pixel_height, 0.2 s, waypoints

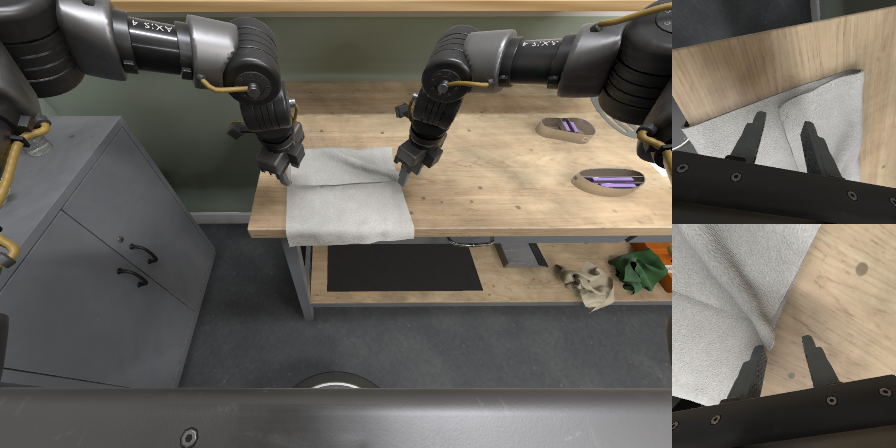R 184 481 495, -1 99 14, 75 -9 66, 42. L -108 449 473, 2 96 28, 41 -26 87, 42. Base. Head 0 54. Camera 674, 0 81 58, 100 0 0

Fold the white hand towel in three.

R409169205504512502500 L289166225503518505500 B500500500
